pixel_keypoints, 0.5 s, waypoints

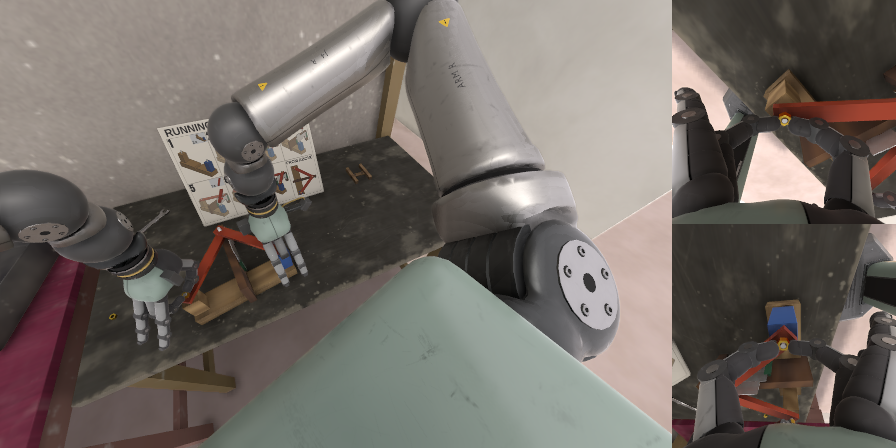R -141 58 553, 0 61 79, 53 67 -52, 9, tips 0 -15 128, 23 94 136, 0 12 130, -23 94 136. L -327 156 488, 0 61 79, 25 -77 59, 7, tips 0 14 128, 23 -95 136, 0 -11 130, -23 -94 137. Base. Camera 587, 0 -62 -79

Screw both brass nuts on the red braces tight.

R430488503444529499441539506t500509496i500493504m500487493r500493504 L314568505355603489345605518t500497498i500496497m500505498r500496497 B501500500
